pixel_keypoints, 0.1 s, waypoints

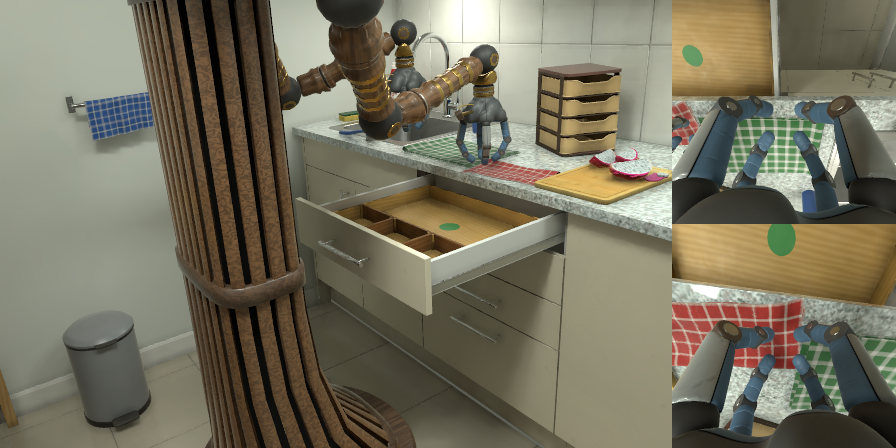R 442 -203 1742, 8 93 35, 10 -36 93, 46, tips 0 -33 179, 33 0 179, 0 33 179, -32 0 179. L 231 -324 1885, 8 93 35, -97 0 24, 50, tips 0 35 179, 35 0 179, 0 -35 179, -34 0 179. Base. Camera 1413, -8 -93 -35

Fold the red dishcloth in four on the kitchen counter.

R645345502647408503644399502t500500500i500500500m500500500r500500500 L567294500559350500580349500t500500500i500500500m500500500r500500500 B500500500
